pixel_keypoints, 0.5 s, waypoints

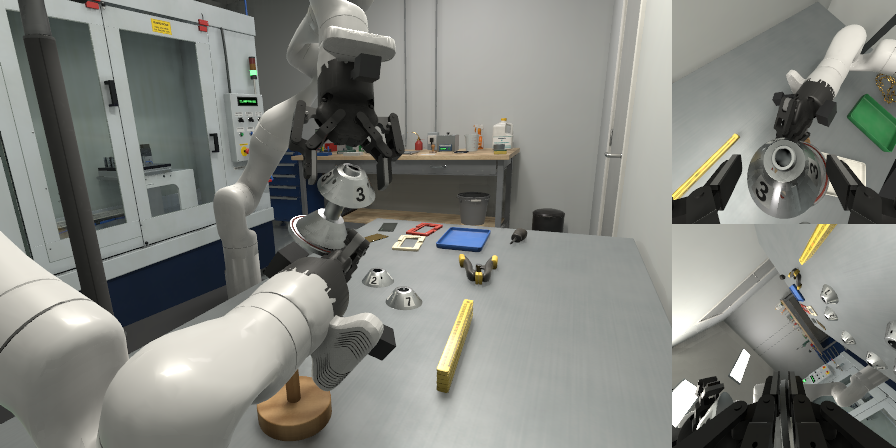R 17 44 501, 36 -24 90, -53 74 41, 9. L 16 -59 495, 2 96 -29, -96 -6 -26, 85. Camera 365, -5 -97 -25

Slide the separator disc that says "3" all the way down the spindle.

R472606499516540503508556496 L509304499477424504544433496
